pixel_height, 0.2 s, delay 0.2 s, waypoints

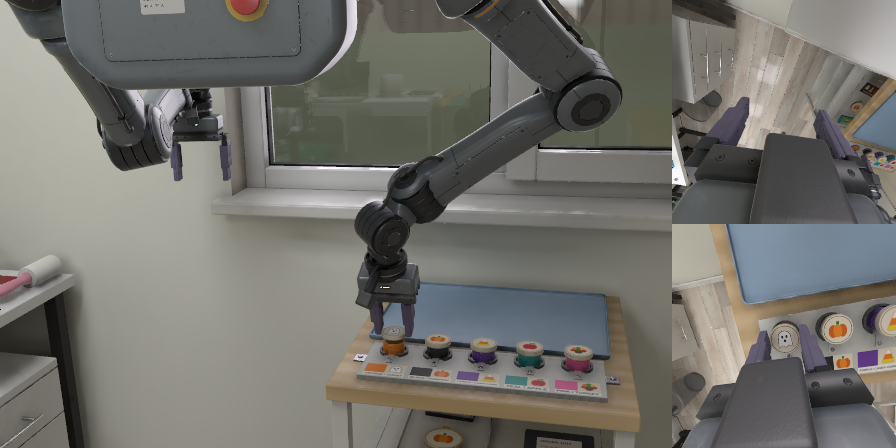R 80 529 1241, 10 94 33, 96 0 -28, 42. L -292 322 1592, 0 100 0, 99 0 -13, 94. Base. Camera 586, -1 27 96, 100 4 0

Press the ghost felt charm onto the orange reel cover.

R394333042500502501493 L201173264 B500500500
